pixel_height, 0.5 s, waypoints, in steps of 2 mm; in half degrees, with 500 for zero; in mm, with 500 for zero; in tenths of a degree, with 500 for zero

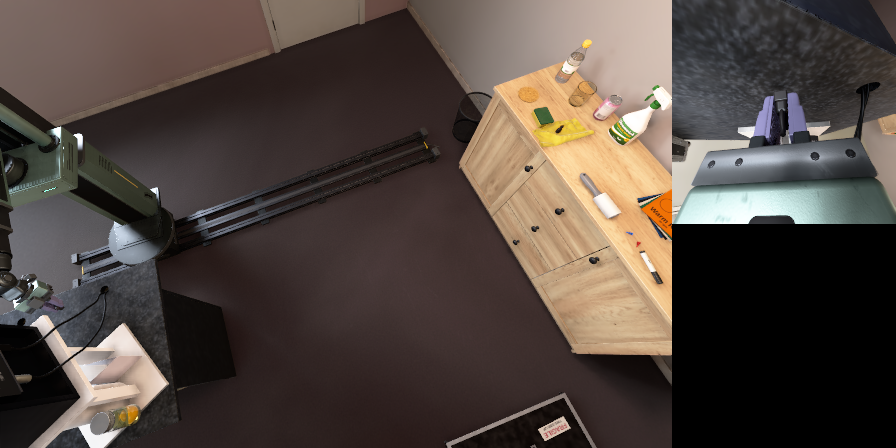R -1118 1111 154, 30 92 -26, 62 2 79, 13. Base. Camera 2144, -8 93 37, 100 8 0

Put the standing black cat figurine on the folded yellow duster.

R056265516502539498490 B499502500
